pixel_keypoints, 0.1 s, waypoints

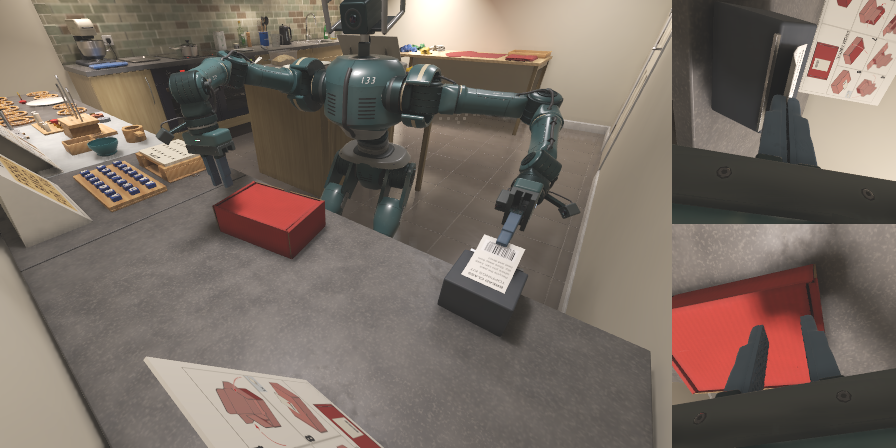R -276 -104 730, 13 85 51, -86 -16 48, 30. L 330 34 596, -57 76 -32, -28 -55 -79, 0. Base. Camera 480, -1 -82 -58

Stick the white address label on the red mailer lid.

R369360500393436500379433500 L685417470664476465661488474 B500500500
